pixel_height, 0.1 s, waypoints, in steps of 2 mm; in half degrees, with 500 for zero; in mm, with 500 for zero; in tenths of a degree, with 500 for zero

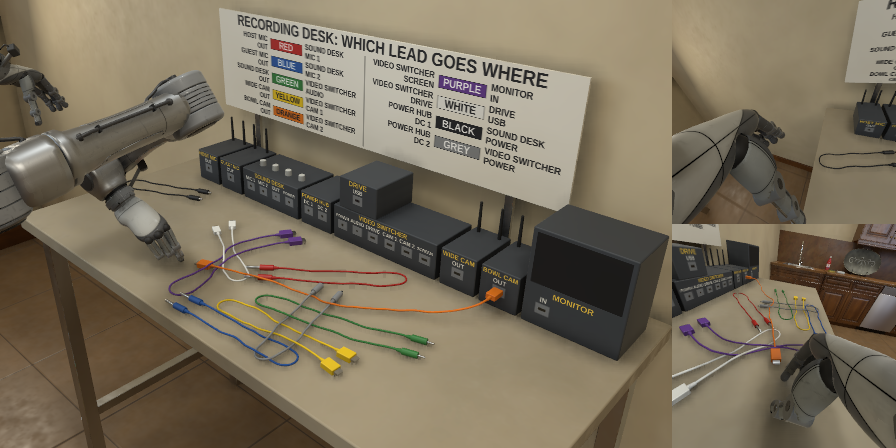R -354 730 1295, 33 91 26, 62 0 -78, 18, tips 15 27 134, 16 75 136, 7 47 80, -11 44 71. L -709 516 1625, 42 91 -2, -6 0 -100, 104, tips 9 10 133, 25 -112 135, 6 -113 135, -11 -113 131. Base. Camera 1609, 0 45 89, 100 0 0

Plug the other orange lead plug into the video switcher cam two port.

R175252443500498501497t500503500i500496500m500500500r500500500 L050110547500501501500 B500500500
